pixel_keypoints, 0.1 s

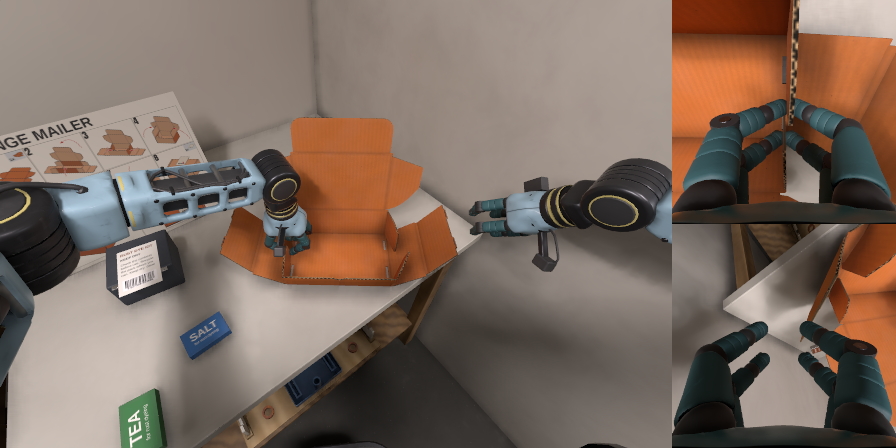R 289 -3 555, -25 14 96, -97 -8 -24, 29, tips 18 -23 131, 19 23 131, -19 23 131, -19 -23 131. L -100 46 652, 0 56 83, -100 -1 1, 0, tips 19 10 128, 19 -3 126, -19 -6 127, -19 7 127. Base. Head -6 48. Camera 568, 0 -67 -75

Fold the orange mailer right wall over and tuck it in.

R715477502664497500645494502t500500500i500500501r500500500 L447483501450530501461530501t500482490i500523484m500528480r500471480 B500500500 E500500
